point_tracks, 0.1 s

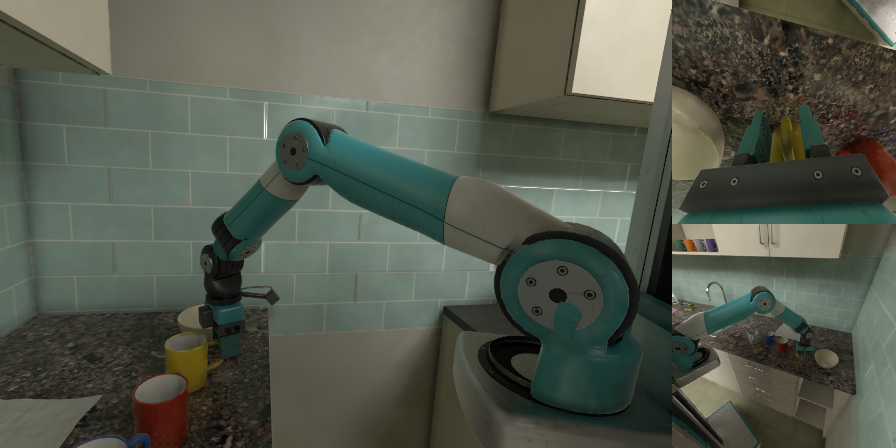R -230 256 721, -2 98 18, 56 16 -81, 35. Camera 440, 5 -99 -16
0: (222.8, 290.7, 0.699)
1: (221.3, 339.3, 0.743)
2: (229.2, 350.9, 0.699)

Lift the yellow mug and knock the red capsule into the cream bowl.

0: (233.0, 290.6, 0.712)
1: (221.2, 340.2, 0.744)
2: (229.2, 351.9, 0.700)
